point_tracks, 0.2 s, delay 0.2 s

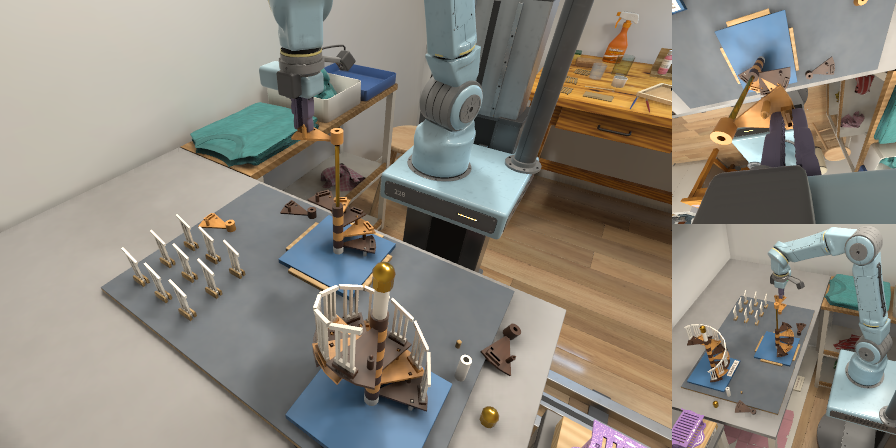R -52 -171 644, 1 77 64, -81 -36 45, 9. Base. Camera 566, -1 -77 -64
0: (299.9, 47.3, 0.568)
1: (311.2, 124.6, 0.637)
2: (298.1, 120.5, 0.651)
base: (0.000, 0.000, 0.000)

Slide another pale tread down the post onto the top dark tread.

0: (302.7, 90.9, 0.610)
1: (311.3, 158.3, 0.681)
2: (302.7, 155.1, 0.691)
